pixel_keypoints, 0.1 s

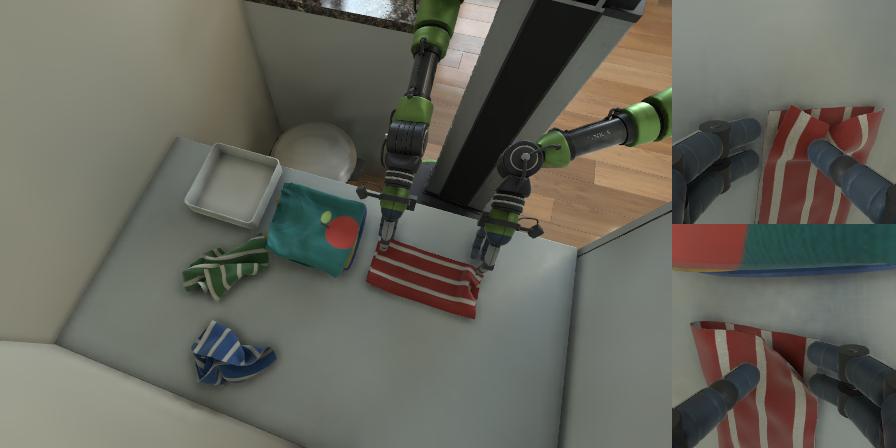R 117 35 839, -7 75 66, 24 -63 74, 31, tips 0 -24 146, 12 23 147, -12 23 147. L 329 86 808, -9 75 66, -28 61 -74, 30, tips 0 24 146, 12 -23 146, -12 -23 147. Base. Camera 831, -5 -37 -93

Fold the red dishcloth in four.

R558450504548523500551500506t500496500i500504500m500504500 L666487504645559501645534507t500503500i500497500m500497500 B500500500
